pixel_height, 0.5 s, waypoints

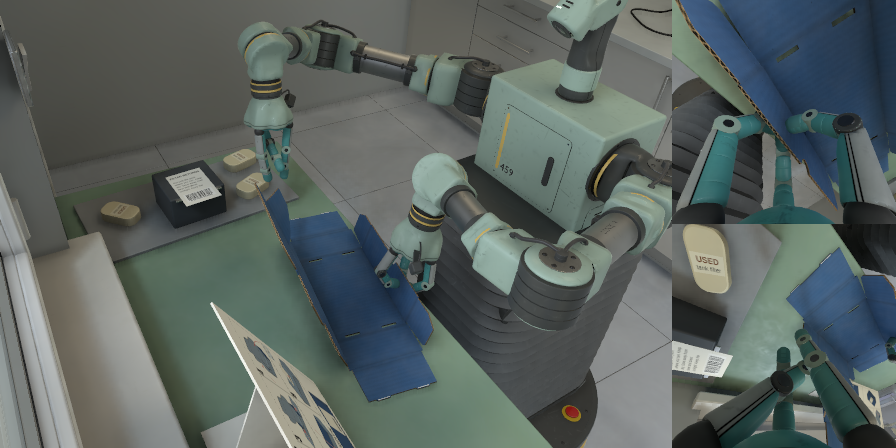R -102 702 1038, 6 98 -20, 58 -20 -79, 33, tips 0 34 130, 16 15 157, -16 8 155. L 148 807 815, -19 98 -7, -92 -20 -35, 0, tips 0 10 132, 5 -4 132, -6 -4 132. Base. Camera 839, 2 63 78, 100 -4 0

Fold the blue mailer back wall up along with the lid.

R271167137500500500499t500500500i500500500m500500500 L393286032499489500512t500483487i479514477m521513478
